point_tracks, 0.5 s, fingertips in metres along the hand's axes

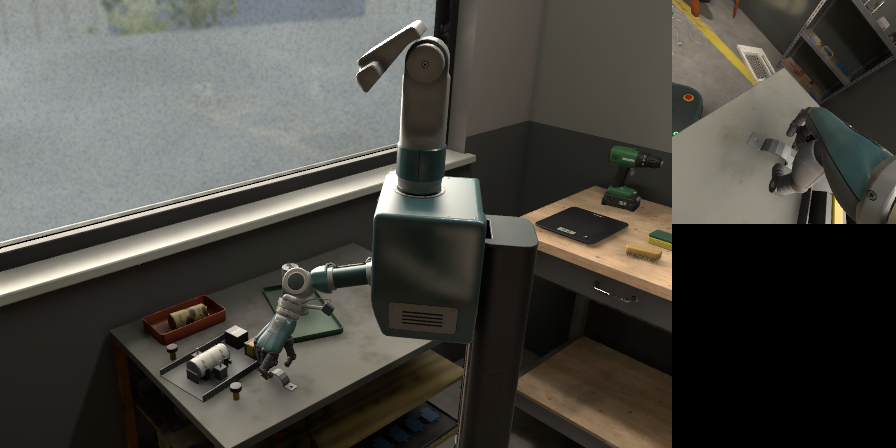R -139 359 1580, -1 92 40, -60 32 -73, 30, tips 16 15 110, 16 75 108, 6 44 74, -10 40 66, -22 39 59. Base. Camera 1800, 1 -92 -39
0: (275.6, 329.4, 1.532)
1: (284.0, 366.8, 1.599)
2: (270.2, 376.8, 1.562)
3 thumb: (0.016, 0.015, 0.110)
4 index: (0.016, 0.075, 0.108)
5 middle: (0.006, 0.044, 0.074)
6 ring: (-0.010, 0.040, 0.066)
7 little: (-0.022, 0.039, 0.059)
base: (0.000, 0.000, 0.000)

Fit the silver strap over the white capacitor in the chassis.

0: (276.1, 331.8, 1.535)
1: (283.8, 369.4, 1.600)
2: (271.2, 378.6, 1.566)
3 thumb: (0.016, 0.018, 0.107)
4 index: (0.016, 0.073, 0.108)
5 middle: (0.007, 0.044, 0.075)
7 little: (-0.021, 0.039, 0.059)
